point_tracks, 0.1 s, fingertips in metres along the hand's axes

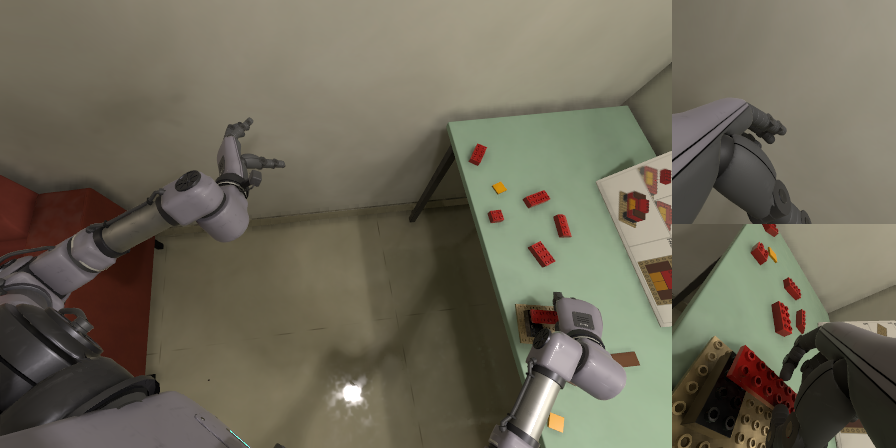R 546 228 759, 39 32 86, 21 -94 26, 15, tips 15 25 109, 23 65 110, 5 44 68, -12 41 60, -27 39 54. L -163 -178 697, 51 -41 76, 65 76 -3, 96, tips 15 12 123, 26 -106 124, 5 -106 125, -16 -106 122, -40 -102 103. Base. Camera 832, 0 -36 -93
0: (571.1, 312.5, 0.656)
1: (558.3, 323.6, 0.755)
2: (558.6, 309.1, 0.764)
3 thumb: (0.015, 0.025, 0.109)
4 index: (0.023, 0.065, 0.110)
5 middle: (0.005, 0.044, 0.068)
6 ring: (-0.012, 0.041, 0.060)
7 little: (-0.027, 0.039, 0.054)
10: (220.2, 156.7, 0.606)
11: (279.0, 163.1, 0.696)
12: (245.7, 124.2, 0.699)
13 thumb: (0.015, 0.012, 0.123)
14 index: (0.026, -0.106, 0.124)
15 middle: (0.005, -0.106, 0.125)
16 ring: (-0.016, -0.106, 0.122)
17 little: (-0.040, -0.102, 0.103)
base: (0.000, 0.000, 0.000)

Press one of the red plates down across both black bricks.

0: (569.9, 312.7, 0.660)
1: (557.2, 322.9, 0.759)
2: (557.5, 310.0, 0.767)
3 thumb: (0.015, 0.027, 0.108)
4 index: (0.023, 0.062, 0.109)
7 little: (-0.028, 0.038, 0.054)
10: (220.2, 156.7, 0.606)
11: (279.0, 163.1, 0.696)
12: (245.7, 124.1, 0.699)
14 index: (0.026, -0.105, 0.124)
